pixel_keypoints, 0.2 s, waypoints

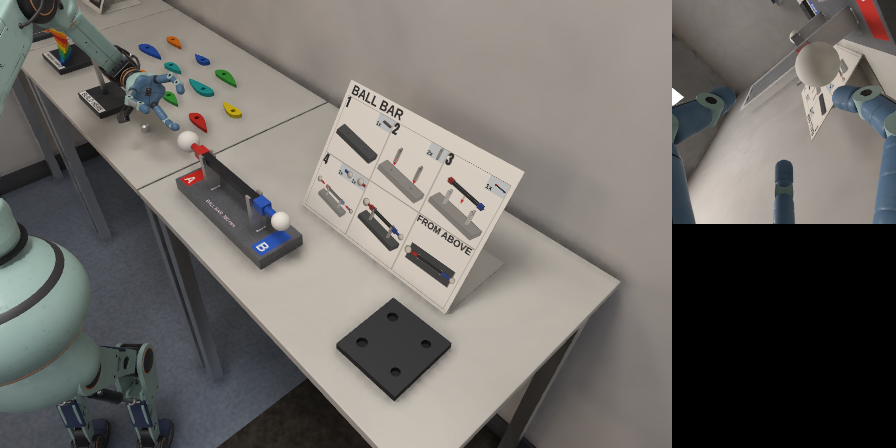R -391 -267 1222, 66 53 -54, 70 -18 69, 86, tips 0 -51 146, 44 26 147, -44 26 146. Base. Camera 820, 0 -72 -70

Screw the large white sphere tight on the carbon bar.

R303284496303315493348314498t500500500i500500500m500500500 B500500500
